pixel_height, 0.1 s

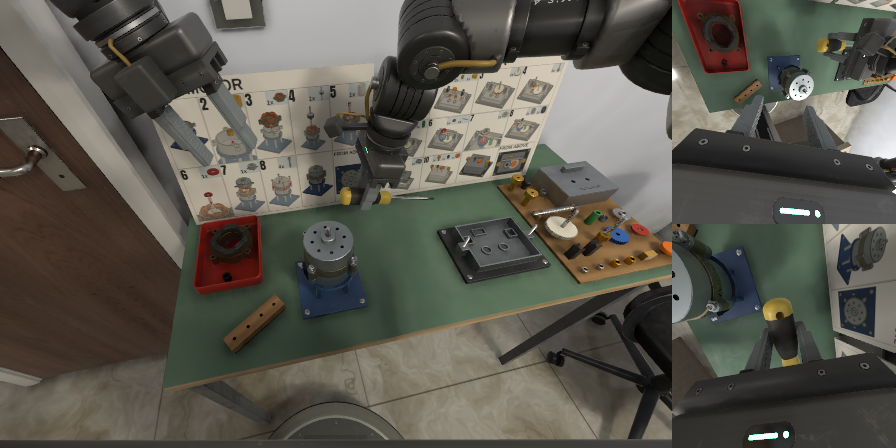R 52 384 392, -20 98 0, -18 -3 98, 33. L -137 205 296, 36 93 0, 93 -36 0, 56. Base. Head 0 50. Camera 510, 0 77 64, 100 0 0

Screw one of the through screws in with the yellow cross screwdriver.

R359183180498506519467 L261122335500500476500 B500500500
